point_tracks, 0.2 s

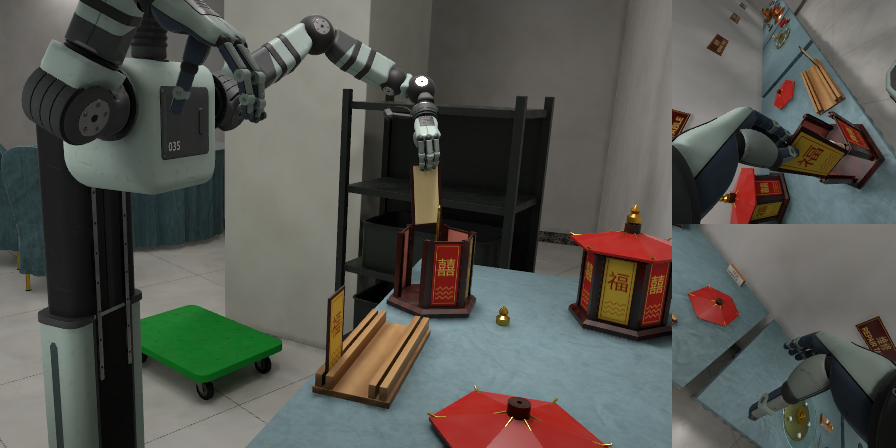R -127 -122 636, -4 97 22, 93 12 -35, 81, tips 13 -10 103, 18 89 104, 3 90 105, -11 90 102. L 205 -136 1403, 6 98 18, 0 -18 98, 0, tips 12 -33 104, 17 -45 105, 3 -45 105, -10 -42 102. Base. Camera 487, 4 -97 -22
0: (214.8, -13.0, 0.609)
1: (175.4, 105.2, 0.653)
2: (257.3, 110.1, 0.618)
3: (0.013, -0.010, 0.103)
4: (0.018, 0.089, 0.104)
5: (0.003, 0.090, 0.105)
6: (-0.011, 0.090, 0.102)
10: (421.3, 112.6, 1.382)
11: (422.4, 164.5, 1.413)
12: (423.6, 165.2, 1.393)
13: (0.012, -0.033, 0.104)
14: (0.017, -0.045, 0.105)
15: (0.003, -0.045, 0.105)
16: (-0.010, -0.042, 0.102)
base: (0.000, 0.000, 0.000)

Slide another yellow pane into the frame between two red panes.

0: (214.4, -13.0, 0.609)
1: (175.2, 105.1, 0.653)
2: (257.0, 110.1, 0.618)
10: (424.2, 115.3, 1.385)
11: (423.7, 167.1, 1.415)
12: (425.0, 167.8, 1.396)
13: (0.012, -0.043, 0.100)
14: (0.017, -0.039, 0.102)
15: (0.003, -0.044, 0.104)
16: (-0.010, -0.040, 0.101)
